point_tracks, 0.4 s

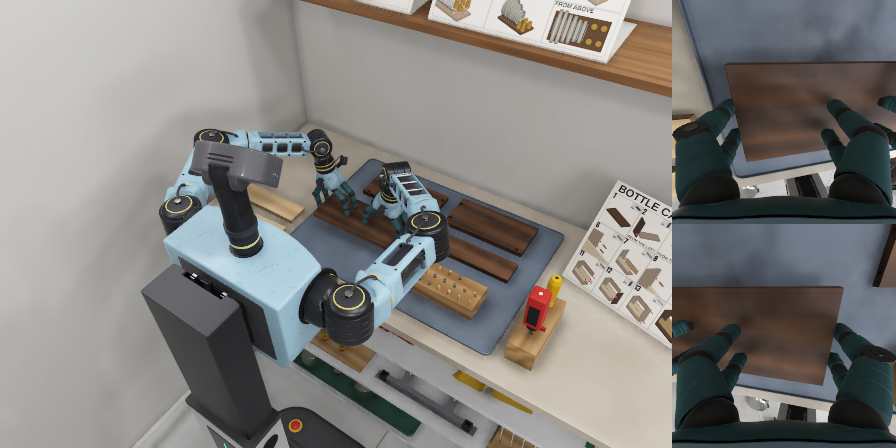R 140 5 1695, -8 61 79, 79 52 -32, 93, tips 19 -53 131, 19 57 130, -19 57 130, -19 -52 131. L 3 -59 1777, 24 77 60, 76 23 -60, 93, tips 19 53 131, 19 -56 131, -19 -56 131, -19 53 131. Base. Camera 1291, -8 -70 -71
0: (389.2, 198.2, 1.601)
1: (367.3, 214.8, 1.714)
2: (399.0, 234.9, 1.677)
3: (0.019, -0.053, 0.131)
4: (0.019, 0.057, 0.130)
5: (-0.019, 0.057, 0.130)
6: (-0.019, -0.052, 0.131)
10: (326.5, 171.7, 1.705)
11: (350.5, 207.8, 1.743)
12: (322.3, 199.9, 1.811)
13: (0.019, 0.053, 0.131)
14: (0.019, -0.056, 0.131)
15: (-0.019, -0.056, 0.131)
16: (-0.019, 0.053, 0.131)
base: (0.000, 0.000, 0.000)

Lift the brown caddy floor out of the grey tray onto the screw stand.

0: (387.7, 193.2, 1.589)
1: (367.5, 211.3, 1.699)
2: (394.9, 228.8, 1.669)
4: (0.019, 0.037, 0.132)
5: (-0.019, 0.037, 0.132)
6: (-0.019, -0.054, 0.131)
10: (326.7, 167.2, 1.690)
11: (349.0, 203.2, 1.732)
12: (324.7, 196.6, 1.791)
13: (0.019, 0.054, 0.131)
14: (0.019, -0.037, 0.133)
15: (-0.019, -0.037, 0.133)
